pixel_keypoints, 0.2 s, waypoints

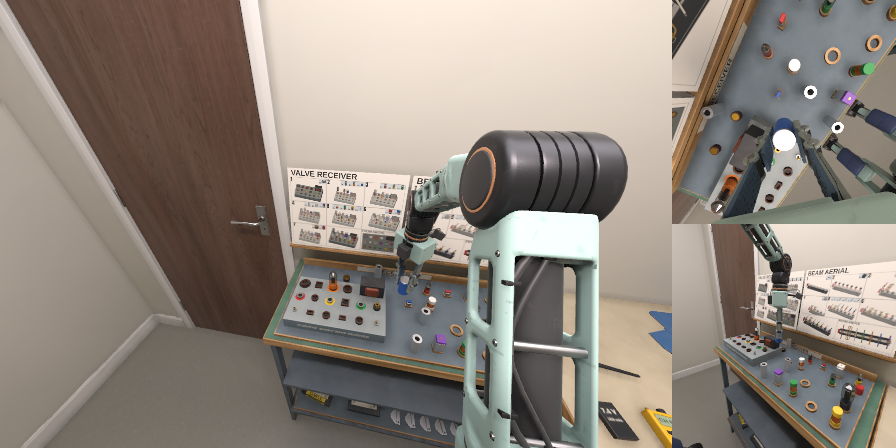R 219 185 714, 0 84 54, 56 45 -69, 31. Base. Camera 714, 0 -84 -55

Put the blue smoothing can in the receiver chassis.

R556533517547571511556582521 B500500500
